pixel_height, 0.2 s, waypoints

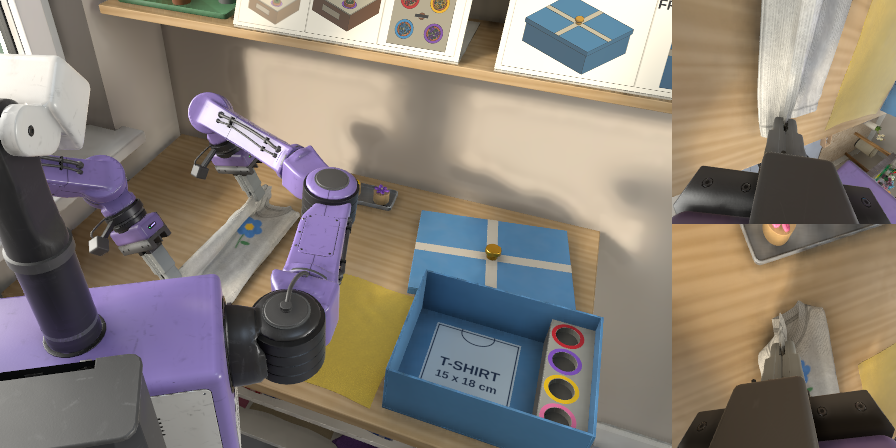R -166 783 1043, 34 94 1, 83 -30 -47, 4. L -297 784 788, 47 85 -24, 76 -53 -38, 4. Base. Camera 841, 1 64 77, 100 -1 0

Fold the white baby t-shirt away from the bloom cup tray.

R251194048494500502499 L166278046499500499499 B500500500
